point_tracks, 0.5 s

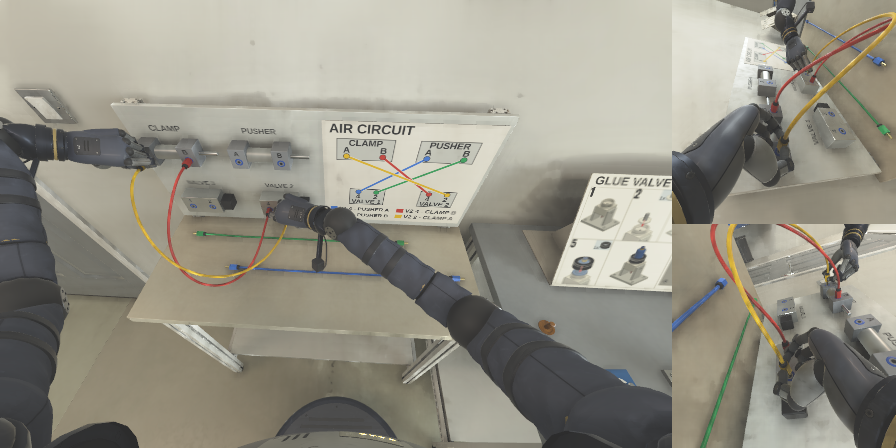R -136 -20 732, -22 -4 97, -94 -26 -23, 3, tips 18 33 106, 20 58 108, 6 45 63, -10 43 56, -22 42 50. L -447 -138 619, 14 -1 99, -99 5 14, 4, tips 17 -33 106, 18 -59 108, 7 -46 62, -10 -43 56, -22 -42 51. Base. Camera 652, 0 -64 -77
0: (288.5, 216.5, 0.615)
1: (290.5, 216.9, 0.734)
2: (282.3, 214.7, 0.729)
3: (0.018, 0.033, 0.106)
4: (0.020, 0.058, 0.108)
5: (0.006, 0.045, 0.063)
6: (-0.010, 0.043, 0.056)
7: (-0.022, 0.042, 0.050)
10: (92.2, 151.2, 0.500)
11: (141.4, 165.1, 0.620)
12: (150.4, 164.3, 0.617)
13: (0.017, -0.033, 0.106)
14: (0.018, -0.059, 0.108)
15: (0.007, -0.046, 0.062)
16: (-0.010, -0.043, 0.056)
17: (-0.022, -0.042, 0.051)
base: (0.000, 0.000, 0.000)

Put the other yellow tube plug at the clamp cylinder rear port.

0: (289.6, 213.5, 0.620)
1: (290.8, 214.2, 0.739)
2: (283.9, 212.3, 0.735)
3: (0.018, 0.041, 0.103)
4: (0.021, 0.047, 0.101)
5: (0.006, 0.045, 0.062)
6: (-0.010, 0.043, 0.055)
7: (-0.021, 0.042, 0.050)
10: (95.1, 148.5, 0.506)
11: (143.9, 162.7, 0.626)
12: (151.5, 162.0, 0.624)
13: (0.017, -0.041, 0.101)
14: (0.020, -0.048, 0.102)
16: (-0.010, -0.044, 0.056)
17: (-0.022, -0.042, 0.050)
